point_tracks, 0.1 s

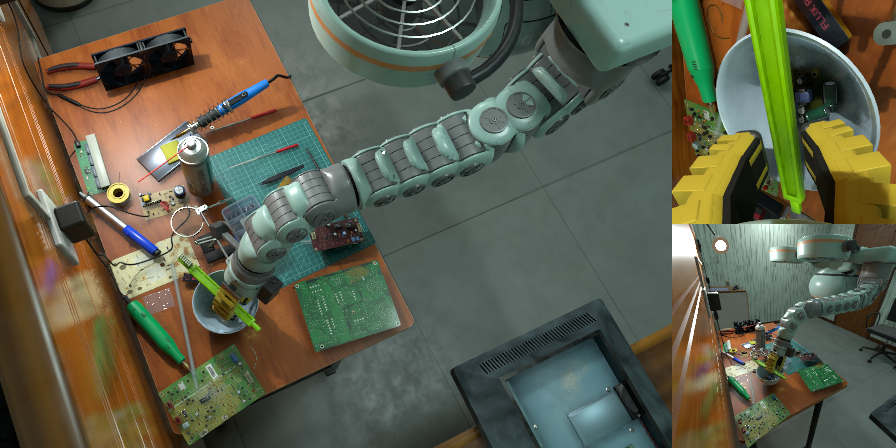R -173 131 1109, -39 62 68, 53 -46 72, 24. Camera 1167, 9 -36 -93
0: (254.2, 259.1, 1.027)
1: (224.4, 307.7, 1.093)
2: (241.0, 293.5, 1.124)

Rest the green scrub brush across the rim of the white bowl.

0: (256.0, 254.9, 1.018)
1: (224.6, 305.2, 1.082)
2: (243.7, 289.1, 1.118)
